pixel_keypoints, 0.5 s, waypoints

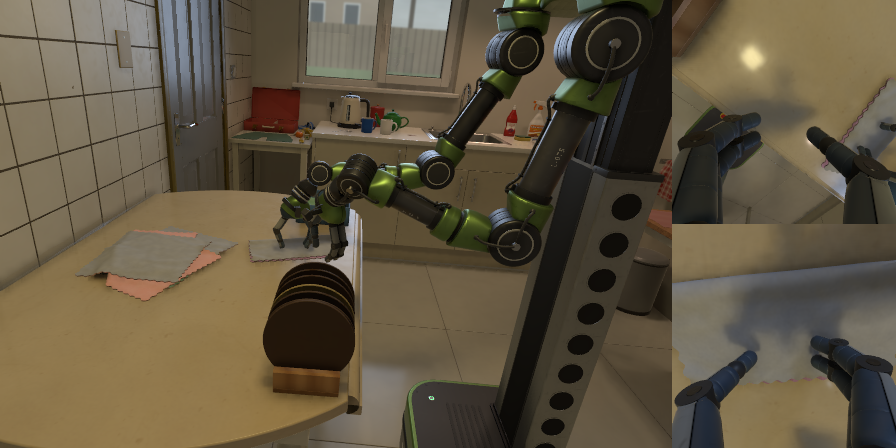R -130 59 1295, -6 93 36, 96 -5 28, 58, tips 0 -38 146, 12 37 147, -12 37 147. L -30 62 1033, -15 88 46, -60 -45 66, 50, tips 0 34 145, 12 -33 146, -12 -33 147. Base. Camera 1342, 6 -93 -36

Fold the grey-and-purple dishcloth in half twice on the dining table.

R459479503443533502471531504t500500500i500500500m500500500 L494472500478525502496547498t500500500i500500500m500500500 B500500500
